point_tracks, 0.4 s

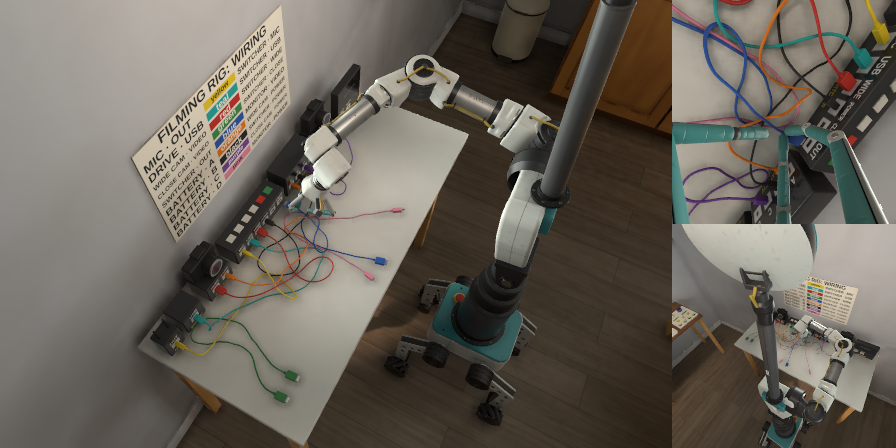R -118 -49 1584, -38 34 86, -82 -56 -14, 15, tips 0 -29 167, 7 4 199, -6 2 198. Base. Camera 1367, 0 -53 -85
0: (310.2, 192.3, 1.480)
1: (301.9, 210.5, 1.586)
2: (292.5, 204.2, 1.581)
3: (0.000, -0.029, 0.167)
4: (0.007, 0.004, 0.199)
5: (-0.006, 0.002, 0.198)
base: (0.000, 0.000, 0.000)

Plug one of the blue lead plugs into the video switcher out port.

0: (308.6, 189.7, 1.495)
1: (300.1, 209.4, 1.599)
2: (287.0, 200.9, 1.589)
4: (-0.016, -0.002, 0.190)
5: (0.019, 0.003, 0.189)
